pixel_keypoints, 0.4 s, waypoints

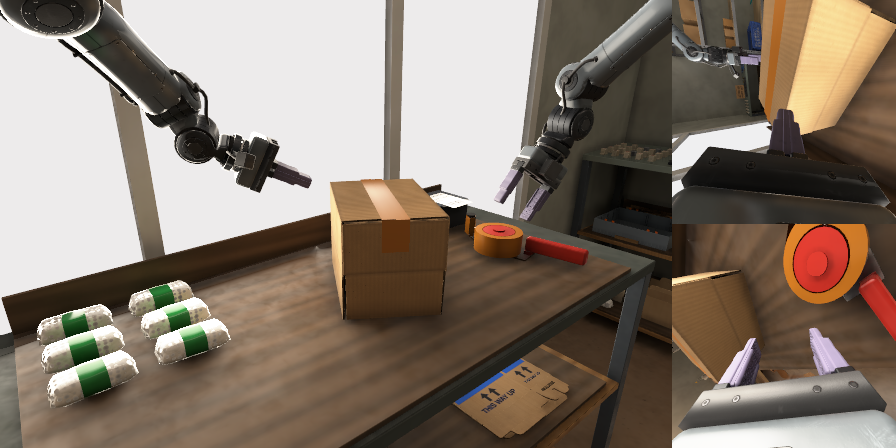R 385 -38 969, -52 85 12, 83 46 31, 69. L -62 -84 867, 87 31 38, -43 86 28, 0. Base. Camera 1325, -3 -94 -35

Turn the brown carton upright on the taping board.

R697401497642437489676485451 L410399501466441500470428500 B500500500
